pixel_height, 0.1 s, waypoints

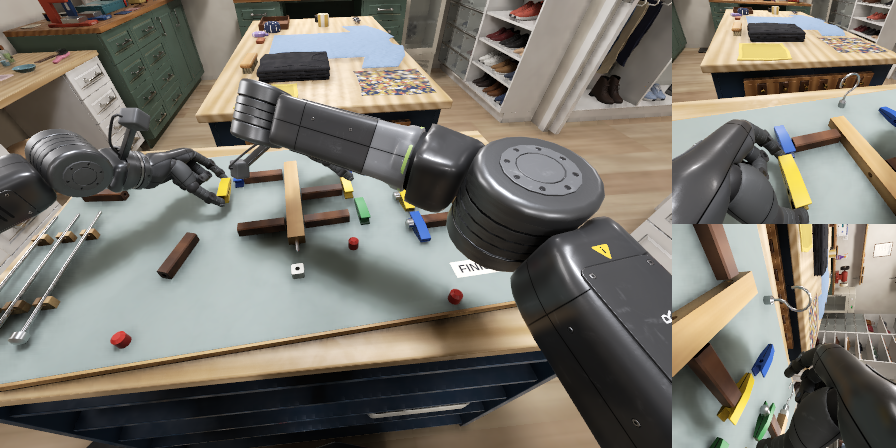R 8 305 471, 69 72 11, -16 0 99, 52, tips 15 1 124, 15 93 126, 6 43 74, -10 40 66, -21 40 59. L -237 339 435, 62 78 11, 16 1 -99, 40, tips 15 -8 124, 15 -81 125, 7 -45 62, -10 -43 56, -22 -42 51. Base. Camera 392, -1 72 70, 100 2 0

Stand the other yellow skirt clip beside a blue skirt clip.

R342160086500500500501t500500500i500501500m500500500r500500499l500500499 L221189048500501501485t501482499i502518498m500500500r500501500l501500500 B500500499
